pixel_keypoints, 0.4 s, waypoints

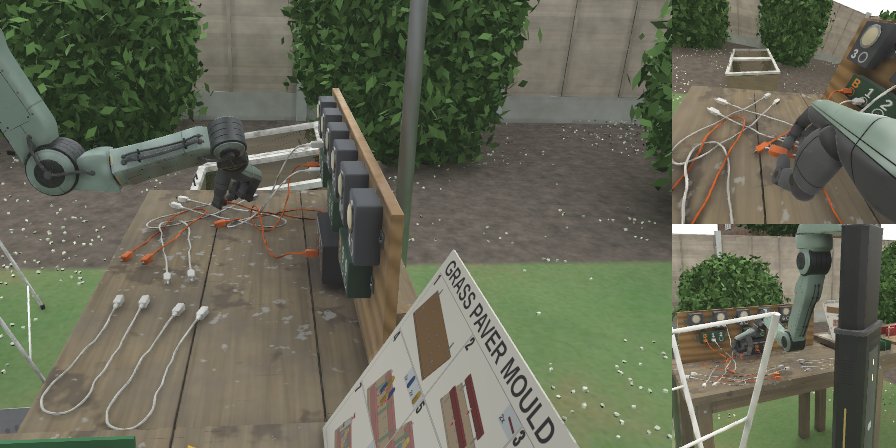R -260 -45 1475, -35 78 51, 43 -35 83, 2, tips 23 41 129, 24 69 131, 8 54 75, -14 52 67. Base. Camera 613, 3 -92 -38

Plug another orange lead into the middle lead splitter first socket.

R405408479392469491397467486t502511495i503488493m500500499r500500500
